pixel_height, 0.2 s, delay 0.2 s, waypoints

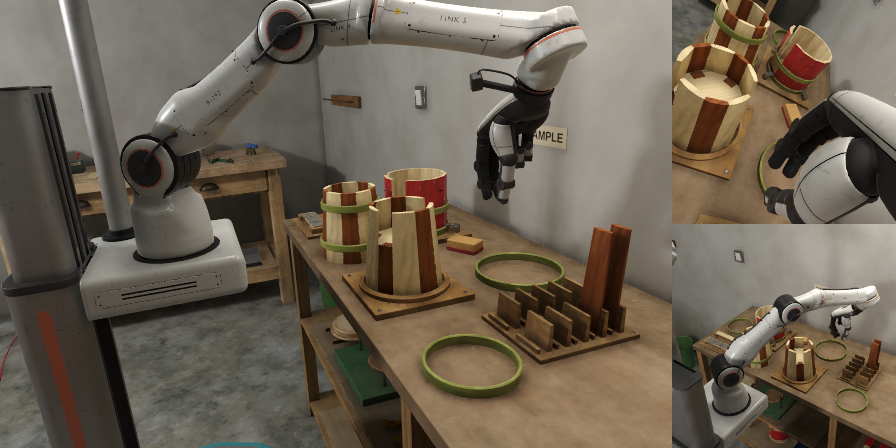R 294 243 921, -2 100 -6, -9 5 99, 22, tips 21 45 176, 34 88 178, 9 88 178, -14 57 93, -30 55 84. Base. Camera 494, -2 30 95, 100 8 0

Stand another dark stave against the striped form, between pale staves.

R539197246502566497501t500499500i501500500m500500500r500500499l500501499 B501500499
